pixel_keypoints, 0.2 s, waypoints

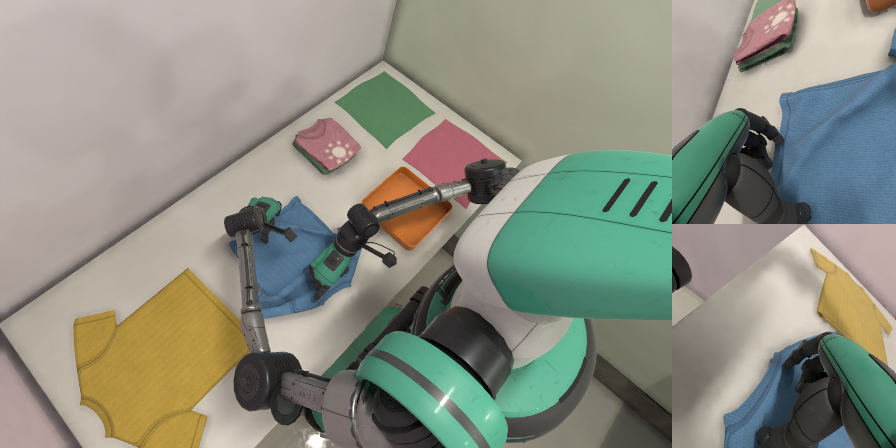R -18 157 1011, -10 46 88, -67 63 -40, 49, tips 15 3 124, 15 91 125, 7 43 74, -10 40 66, -22 39 59. L -176 5 1076, -9 46 88, -28 84 -47, 50, tips 15 -2 124, 15 -91 125, 6 -43 74, -10 -40 66, -21 -39 60. Base. Camera 992, 10 -46 -88

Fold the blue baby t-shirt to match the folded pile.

R498566502504577502482603502t501500500m500500500r500500500l500500500 L435471500431523498442487502t500500500i500499500m500500500r500500500l501500499 B500500500
